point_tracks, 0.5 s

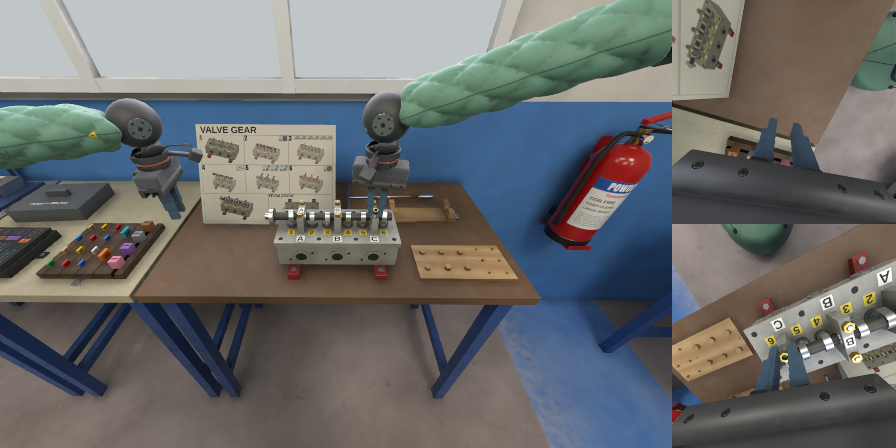R 92 -32 606, 0 77 64, -98 -13 16, 12. L -387 -33 634, 0 77 63, 9 63 -77, 21. Base. Head 0 39. Camera 531, 0 -77 -64
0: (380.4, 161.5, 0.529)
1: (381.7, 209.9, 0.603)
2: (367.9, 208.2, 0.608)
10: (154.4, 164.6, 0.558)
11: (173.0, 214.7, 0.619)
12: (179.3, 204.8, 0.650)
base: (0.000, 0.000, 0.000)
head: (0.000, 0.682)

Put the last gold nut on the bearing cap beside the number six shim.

0: (380.0, 164.9, 0.534)
1: (378.4, 212.7, 0.607)
2: (370.3, 210.4, 0.614)
10: (154.6, 164.6, 0.558)
11: (173.1, 214.7, 0.619)
12: (179.4, 204.8, 0.650)
